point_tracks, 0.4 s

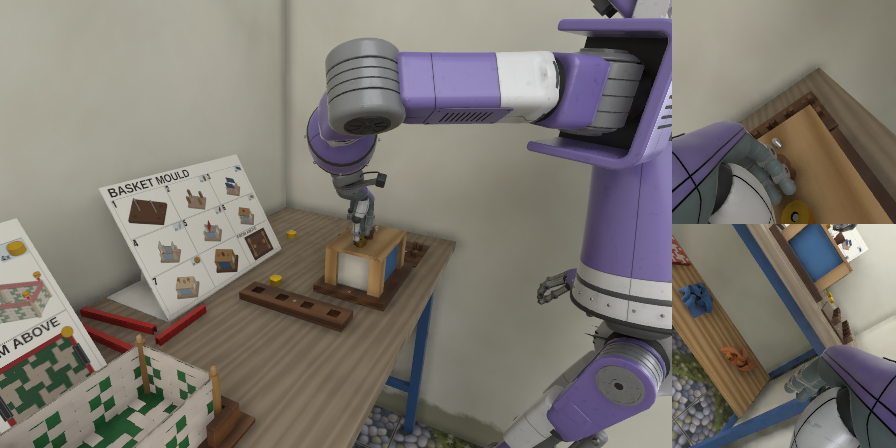R 581 207 1018, -10 74 66, -95 -27 16, 96, tips 15 -12 123, 21 106 124, 4 106 125, -13 107 122. L 56 22 934, -5 93 35, -38 31 -87, 33, tips 15 -22 124, 24 -71 125, 6 -71 125, -10 -41 66. Base. Camera 1303, 4 -93 -36
0: (589.4, 273.6, 0.938)
1: (589.0, 311.7, 1.008)
2: (541.2, 297.9, 1.027)
3: (0.015, -0.012, 0.123)
4: (0.021, 0.106, 0.124)
5: (0.004, 0.106, 0.125)
6: (-0.013, 0.107, 0.122)
10: (363.1, 182.2, 0.891)
11: (355.4, 236.3, 0.910)
12: (362.9, 228.7, 0.957)
13: (0.015, -0.022, 0.124)
14: (0.024, -0.071, 0.125)
15: (0.006, -0.071, 0.125)
16: (-0.010, -0.041, 0.066)
base: (0.000, 0.000, 0.000)

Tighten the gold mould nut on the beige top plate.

0: (589.3, 273.4, 0.938)
1: (588.9, 311.6, 1.009)
2: (541.1, 297.8, 1.027)
10: (363.4, 181.9, 0.892)
11: (361.6, 236.6, 0.909)
12: (358.6, 228.0, 0.959)
13: (0.016, -0.023, 0.124)
16: (-0.010, -0.041, 0.065)
